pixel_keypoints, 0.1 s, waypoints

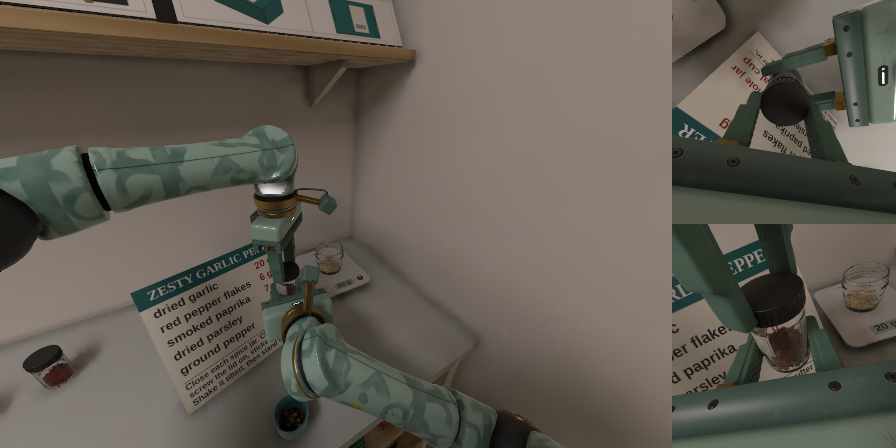R -100 130 500, -36 -21 91, 93 -15 34, 42. L -99 82 468, -1 87 50, -19 48 -85, 46. Base. Camera 509, 0 -88 -48

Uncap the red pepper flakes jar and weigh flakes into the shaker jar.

R462645499436598502461589495 L444477498458573515444552475 B500500500
